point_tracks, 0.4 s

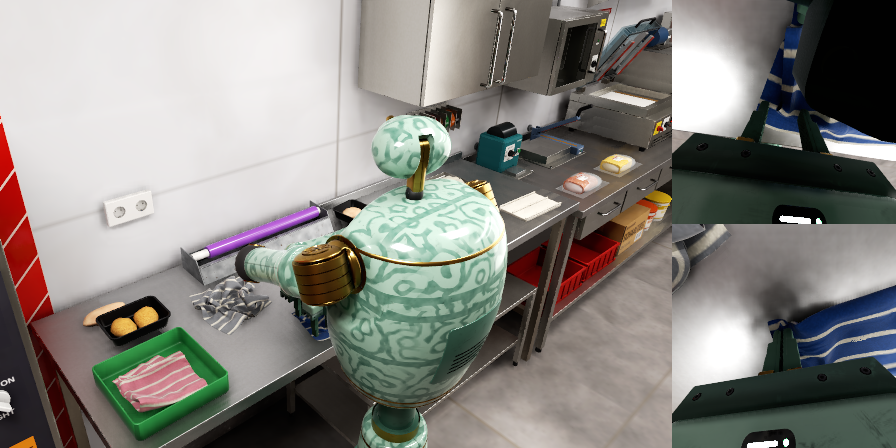R -113 276 1757, 0 88 48, 74 -32 60, 1. L -43 315 1687, 0 86 51, 74 -34 58, 41. Base. Camera 1105, 3 -88 -48
0: (297.7, 279.0, 1.700)
1: (296.3, 312.1, 1.751)
2: (301.5, 309.3, 1.764)
10: (320.4, 295.6, 1.626)
11: (328.5, 322.8, 1.705)
12: (313.1, 331.8, 1.669)
base: (0.000, 0.000, 0.000)

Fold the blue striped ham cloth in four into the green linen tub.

0: (298.0, 279.8, 1.702)
1: (296.9, 312.7, 1.754)
2: (301.8, 310.1, 1.766)
10: (319.9, 297.1, 1.629)
11: (328.0, 324.3, 1.707)
12: (313.4, 333.1, 1.673)
